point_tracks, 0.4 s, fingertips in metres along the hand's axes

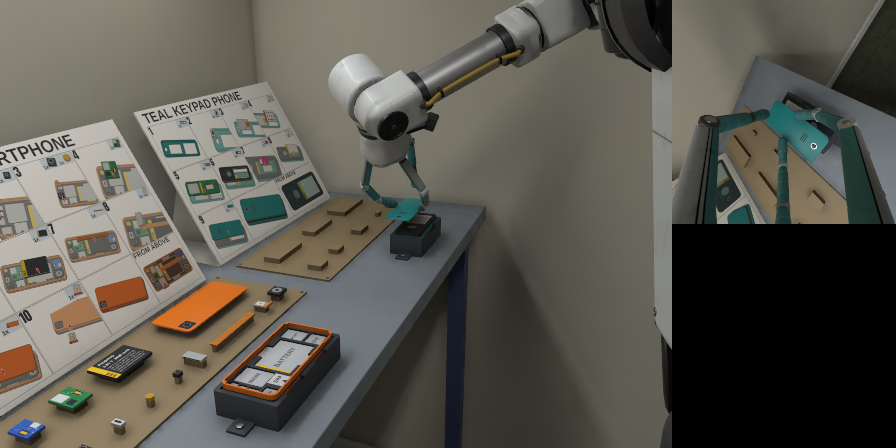R 134 -48 1143, 34 52 78, -33 85 -42, 47, tips 0 -32 200, 24 13 202, -28 14 201. Base. Camera 431, -4 -94 -33
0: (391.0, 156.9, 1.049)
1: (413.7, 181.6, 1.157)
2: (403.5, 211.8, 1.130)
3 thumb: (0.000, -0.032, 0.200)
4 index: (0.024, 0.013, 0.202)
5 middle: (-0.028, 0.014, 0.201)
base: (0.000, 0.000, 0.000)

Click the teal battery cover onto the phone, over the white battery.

0: (392.3, 159.1, 1.052)
1: (412.0, 186.8, 1.158)
2: (404.8, 210.2, 1.136)
4 index: (0.018, 0.011, 0.201)
5 middle: (-0.022, 0.013, 0.200)
